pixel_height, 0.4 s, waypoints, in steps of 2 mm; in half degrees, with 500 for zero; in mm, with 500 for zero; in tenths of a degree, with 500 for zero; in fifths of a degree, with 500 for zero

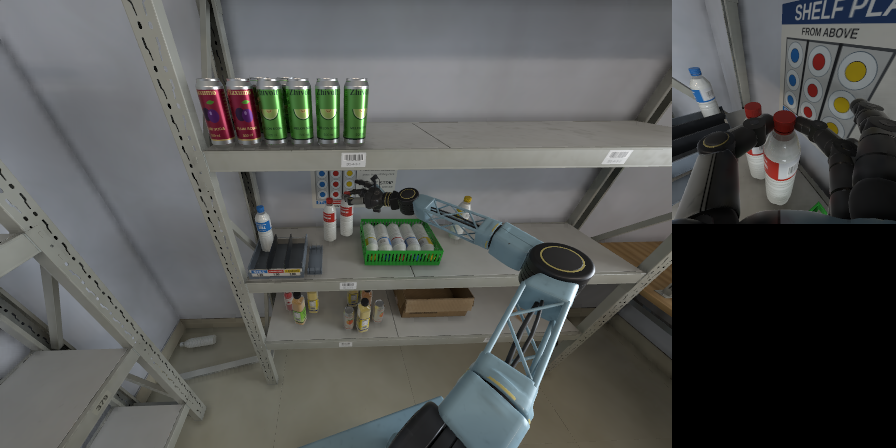R 59 479 943, -82 18 55, 56 0 83, 22, tips 0 -24 175, 30 95 176, 0 22 177, -30 103 174. Base. Head -15 34. Camera 1651, 0 56 83, 100 0 0

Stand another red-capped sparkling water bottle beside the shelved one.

R348199575500500500485t500529486m500457476r500505496 B500500500
